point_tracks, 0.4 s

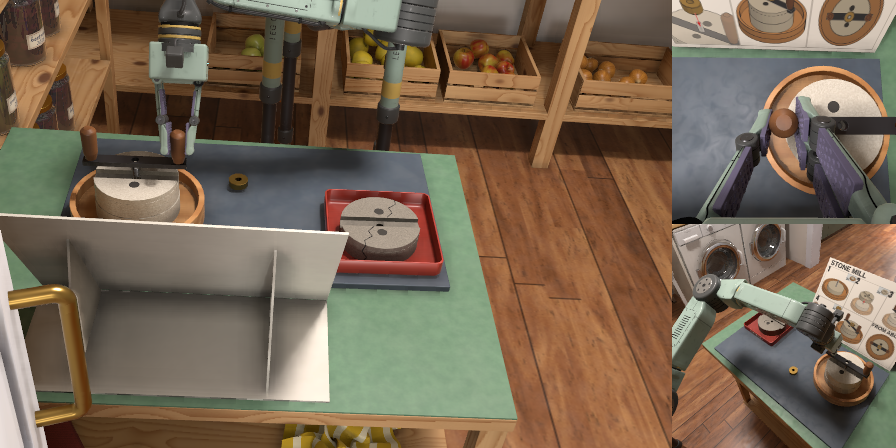R -241 -124 1252, -5 99 16, -99 -3 -10, 22. Camera 886, 10 -76 -64
0: (178.2, 61.3, 1.233)
1: (190.8, 141.9, 1.254)
2: (163.1, 140.8, 1.250)

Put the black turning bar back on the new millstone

0: (180.4, 65.1, 1.239)
1: (187.7, 145.2, 1.258)
2: (168.3, 144.2, 1.255)
